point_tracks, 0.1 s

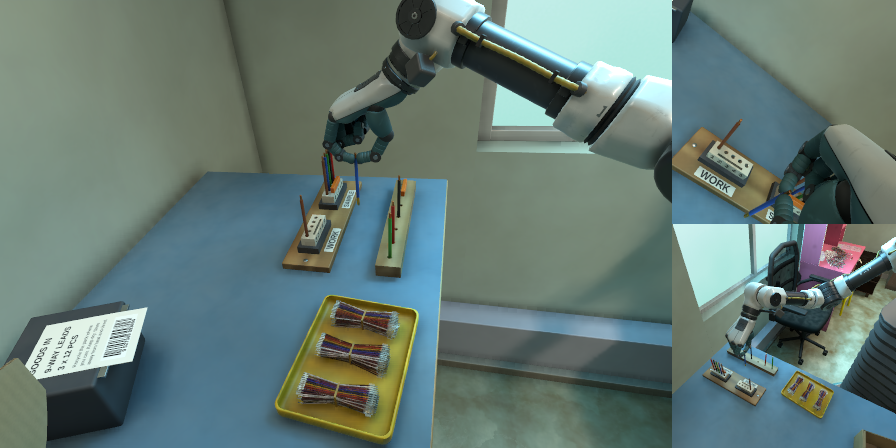R 28 -90 624, 0 80 60, -97 -14 20, 0, tips 17 38 106, 19 53 108, 7 45 62, -10 42 56, -22 41 51. Camera 415, -10 -81 -58
0: (355.8, 83.1, 0.553)
1: (360.3, 164.0, 0.622)
2: (347.3, 162.5, 0.626)
3: (0.017, 0.038, 0.106)
4: (0.019, 0.053, 0.108)
5: (0.007, 0.045, 0.062)
6: (-0.010, 0.042, 0.056)
7: (-0.022, 0.041, 0.051)

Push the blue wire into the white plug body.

0: (323.3, 91.7, 0.540)
1: (332.5, 173.4, 0.609)
2: (319.1, 171.8, 0.614)
3: (0.019, 0.048, 0.100)
4: (0.021, 0.044, 0.102)
6: (-0.011, 0.043, 0.055)
7: (-0.021, 0.041, 0.051)
